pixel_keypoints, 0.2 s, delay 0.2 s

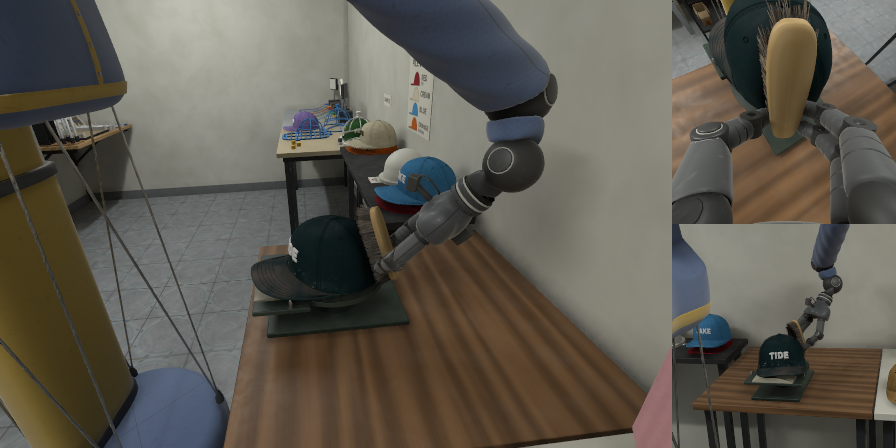R 97 63 656, -55 55 62, 49 -39 78, 31, tips 0 -26 176, 15 27 177, -15 28 178. Base. Camera 469, -3 -90 -42

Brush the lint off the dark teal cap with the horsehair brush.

R595457601552531558551519545t500527488i500478493m500476492 B500500500
